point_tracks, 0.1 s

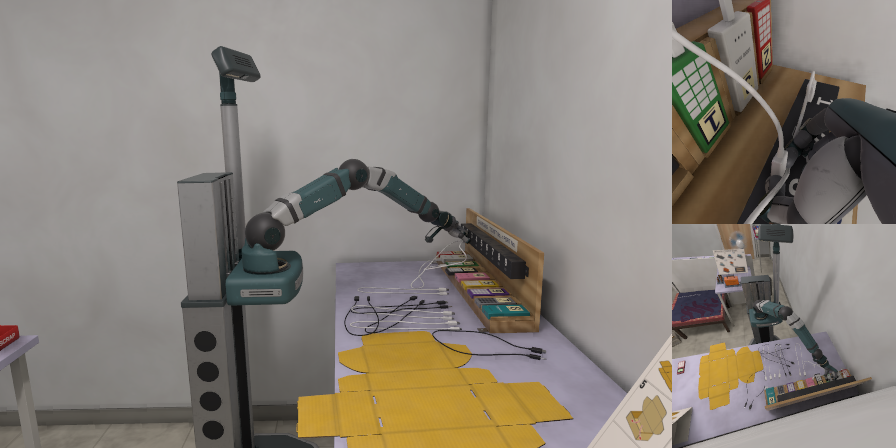R 515 65 1758, 82 58 -5, 20 -20 96, 6, tips 20 31 108, 19 58 108, 6 45 62. Base. Camera 580, -3 -98 -20
0: (444.1, 221.9, 1.764)
1: (470.4, 240.8, 1.746)
2: (469.8, 239.3, 1.770)
3: (0.020, 0.031, 0.108)
4: (0.019, 0.058, 0.108)
5: (0.006, 0.045, 0.062)
base: (0.000, 0.000, 0.000)

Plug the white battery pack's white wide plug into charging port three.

0: (445.2, 222.3, 1.765)
1: (471.4, 241.0, 1.750)
2: (470.9, 239.8, 1.769)
3: (0.020, 0.052, 0.094)
4: (0.022, 0.040, 0.096)
5: (0.007, 0.045, 0.063)
